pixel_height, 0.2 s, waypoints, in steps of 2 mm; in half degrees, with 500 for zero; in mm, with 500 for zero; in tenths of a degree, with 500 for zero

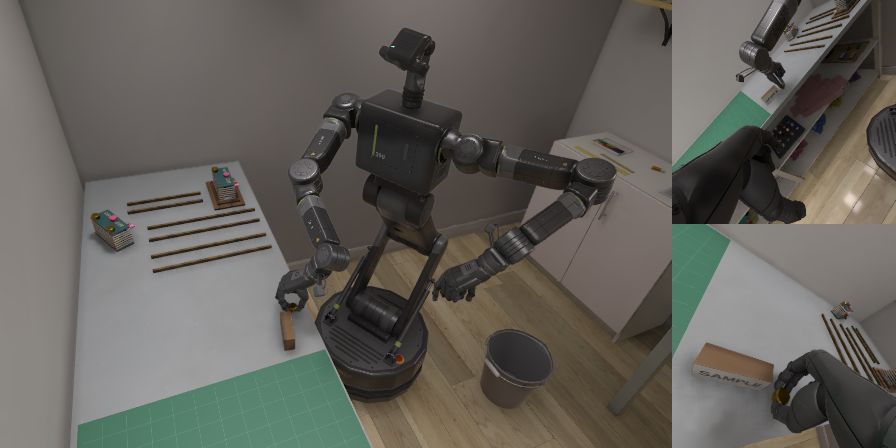R -65 957 854, 1 100 1, -99 1 12, 16, tips 16 30 124, 24 60 126, 6 62 125, -9 40 59, -21 40 54. L 365 845 811, 0 100 0, 100 0 5, 52, tips 15 -1 124, 15 -93 125, 6 -44 74, -9 -40 66, -21 -39 60. Base. Camera 1811, 4 61 80, 100 -6 0

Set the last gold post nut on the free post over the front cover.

R292303434500500500485t501515496i499493498m500491496r499501498l500500499 L451296483500500500501t500500500m500500500r500500500l500500500 B500500500
